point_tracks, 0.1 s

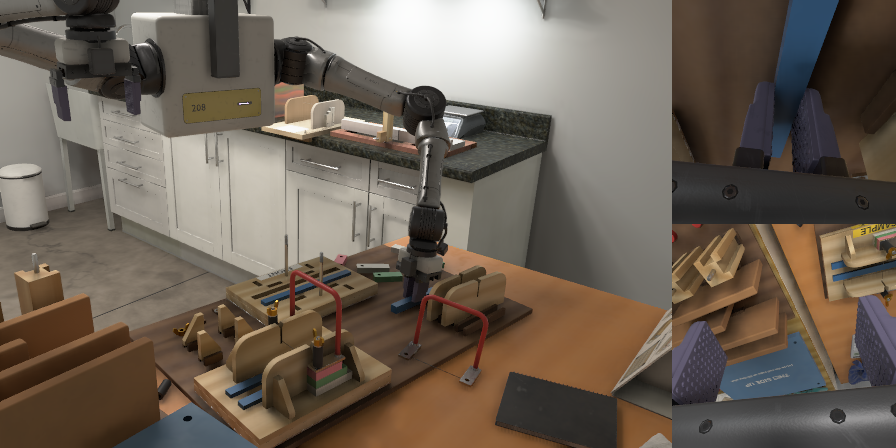R -367 -179 938, -3 93 36, 80 -19 56, 94. L 184 164 1418, -11 95 28, 64 29 -71, 17. Base. Camera 698, 3 -93 -36
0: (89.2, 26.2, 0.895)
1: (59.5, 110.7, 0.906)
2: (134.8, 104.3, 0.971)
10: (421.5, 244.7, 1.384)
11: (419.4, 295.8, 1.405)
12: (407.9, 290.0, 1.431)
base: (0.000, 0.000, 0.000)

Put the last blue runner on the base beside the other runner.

0: (89.3, 26.2, 0.895)
1: (59.6, 110.7, 0.906)
2: (134.8, 104.3, 0.971)
10: (422.8, 232.1, 1.373)
11: (418.0, 282.5, 1.400)
12: (411.7, 279.5, 1.414)
